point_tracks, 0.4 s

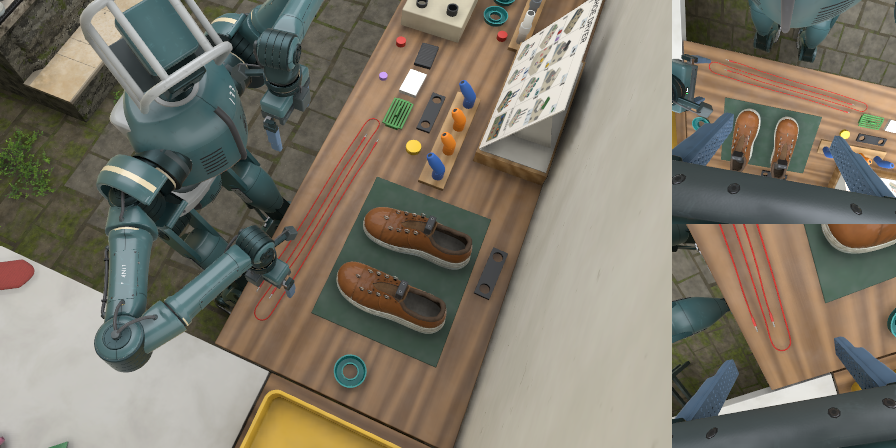R -155 129 1302, 3 42 91, 85 47 -25, 110. L -92 -206 1136, 2 43 90, 43 -82 38, 110. Base. Camera 1392, -2 -43 -90
0: (260.8, 259.8, 1.193)
1: (245.8, 264.9, 1.318)
2: (291.5, 292.6, 1.286)
10: (283.3, 83.0, 1.027)
11: (303.9, 98.0, 1.160)
12: (274.5, 146.1, 1.111)
base: (0.000, 0.000, 0.000)

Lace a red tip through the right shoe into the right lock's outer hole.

0: (258.9, 258.8, 1.194)
1: (251.4, 268.6, 1.314)
2: (282.2, 286.9, 1.292)
10: (302.5, 85.8, 1.068)
11: (312.7, 111.4, 1.193)
12: (301.3, 142.4, 1.152)
